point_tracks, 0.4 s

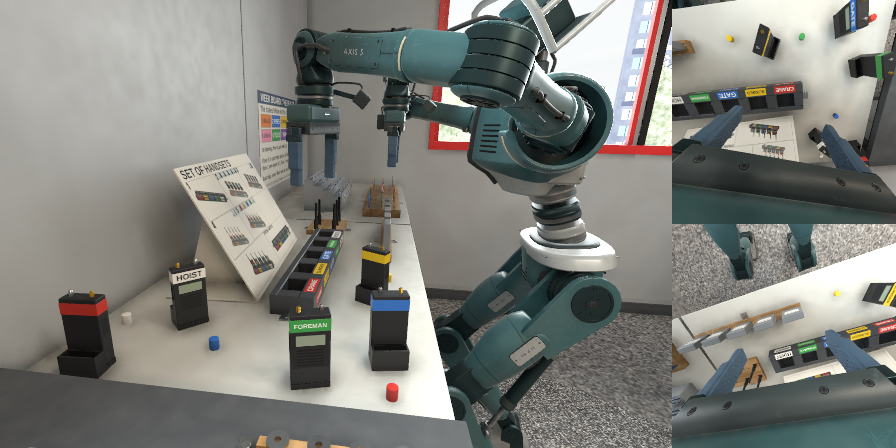R 149 -166 951, -2 97 26, -20 25 -95, 110. L -39 -90 672, -2 96 26, -45 23 -86, 110. Base. Camera 346, 2 -97 -26
0: (394.9, 110.9, 0.920)
1: (393.5, 157.2, 1.013)
2: (390.7, 161.4, 0.890)
10: (313.8, 105.3, 0.640)
11: (294.1, 178.3, 0.616)
12: (330.0, 170.3, 0.728)
base: (0.000, 0.000, 0.000)

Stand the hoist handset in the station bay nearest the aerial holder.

0: (395.0, 110.9, 0.921)
1: (393.6, 157.2, 1.013)
2: (390.7, 161.3, 0.890)
10: (313.9, 105.2, 0.641)
11: (294.3, 178.1, 0.616)
12: (330.1, 170.2, 0.728)
base: (0.052, 0.057, 0.042)
